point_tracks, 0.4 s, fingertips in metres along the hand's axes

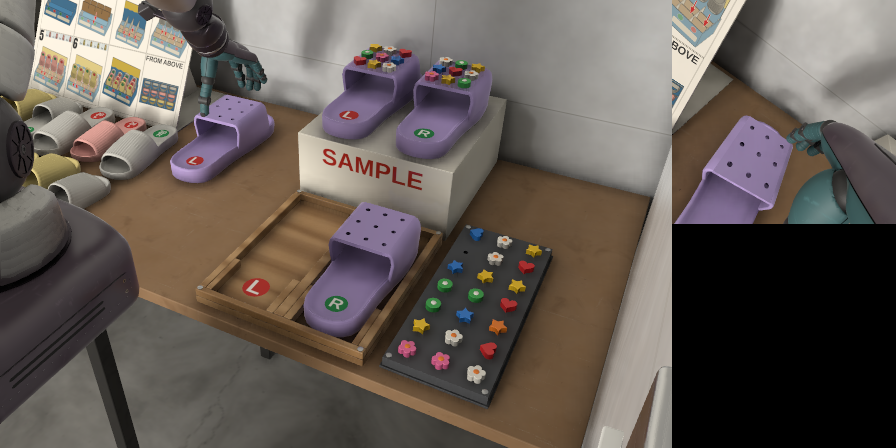R -201 -231 1237, -7 79 62, 45 -53 72, 96, tips 15 -17 120, 21 111 121, 4 111 122, -13 112 119, -28 109 99. Base. Camera 656, 0 -80 -59
0: (222.4, 32.7, 1.163)
1: (205.8, 108.9, 1.195)
2: (242.0, 83.9, 1.279)
3 thumb: (0.015, -0.017, 0.120)
4 index: (0.021, 0.111, 0.121)
5 middle: (0.004, 0.111, 0.122)
6 ring: (-0.013, 0.112, 0.119)
7 little: (-0.028, 0.109, 0.099)
base: (0.000, 0.000, 0.000)

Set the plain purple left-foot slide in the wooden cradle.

0: (225.8, 34.0, 1.219)
1: (210.2, 106.8, 1.252)
2: (244.3, 82.7, 1.335)
4 index: (0.021, 0.110, 0.121)
